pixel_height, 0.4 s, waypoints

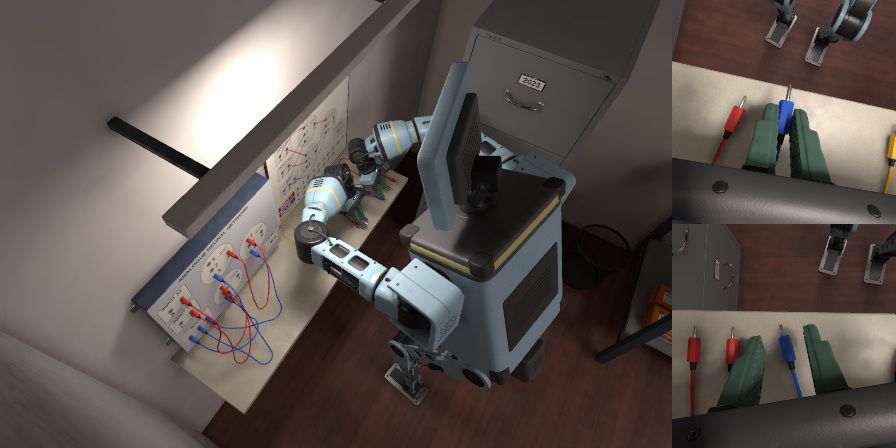R 187 1288 974, 49 86 -17, -33 0 -94, 33. L 101 1280 842, 41 87 -26, -54 0 -84, 11. Base. Camera 1346, 1 84 54, 100 -1 0

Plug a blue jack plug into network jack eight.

R379196016501493504489 L360218065500500500489 B500500500
